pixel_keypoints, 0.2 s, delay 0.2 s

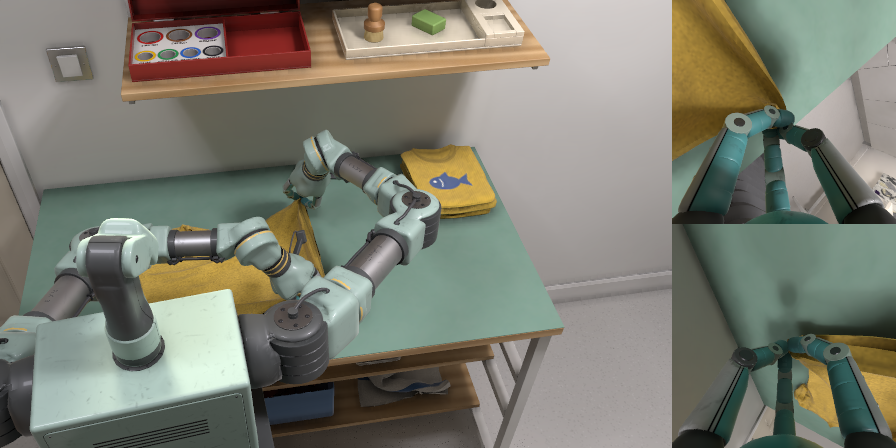R -82 -69 1660, -24 35 91, -42 81 -42, 2, tips 0 -2 146, 11 7 144, -10 7 146. L -32 162 1429, 52 55 65, 83 -50 -23, 12, tips 0 -10 141, 9 9 137, 16 -9 141. Base. Camera 1993, 1 -71 -70

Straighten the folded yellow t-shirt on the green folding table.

R484434522481459522473479516t500523483i475485481m528482477 L464585524507617520488633524t500487489i483495492m513526479
